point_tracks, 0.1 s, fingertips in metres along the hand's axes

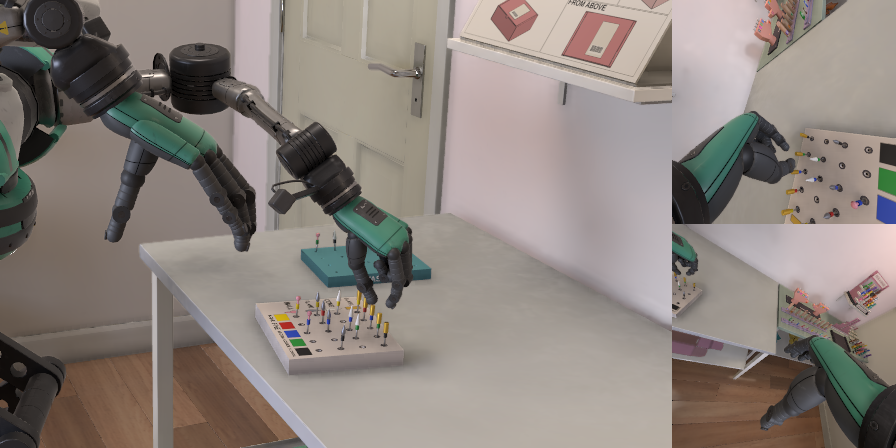R -147 7 1044, -4 95 30, 100 2 8, 96, tips 15 -12 123, 21 106 124, 4 106 125, -13 107 122, -28 104 102. L 61 99 1509, 8 89 44, -87 -15 46, 5, tips 15 -33 125, 16 -61 125, 7 -44 74, -10 -40 66, -22 -39 59. Camera 614, 4 -95 -30
0: (177.3, 103.1, 1.008)
1: (114.2, 228.8, 1.040)
2: (239.6, 231.3, 1.048)
3 thumb: (0.015, -0.012, 0.123)
4 index: (0.021, 0.106, 0.124)
5 middle: (0.004, 0.106, 0.125)
6 ring: (-0.013, 0.107, 0.122)
7 little: (-0.028, 0.104, 0.102)
10: (374.4, 216.4, 1.456)
11: (372.3, 294.5, 1.515)
12: (388.7, 297.8, 1.504)
13 thumb: (0.015, -0.033, 0.125)
14 index: (0.016, -0.061, 0.125)
15 middle: (0.007, -0.044, 0.074)
16 ring: (-0.010, -0.040, 0.066)
17 little: (-0.022, -0.039, 0.059)

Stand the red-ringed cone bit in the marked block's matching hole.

0: (177.1, 102.5, 1.009)
1: (114.2, 228.2, 1.040)
2: (239.5, 230.7, 1.049)
10: (377.2, 196.3, 1.495)
11: (375.9, 273.6, 1.553)
12: (391.9, 276.6, 1.541)
13 thumb: (0.015, -0.033, 0.124)
14 index: (0.015, -0.062, 0.125)
15 middle: (0.007, -0.044, 0.073)
16 ring: (-0.010, -0.040, 0.065)
17 little: (-0.021, -0.039, 0.060)
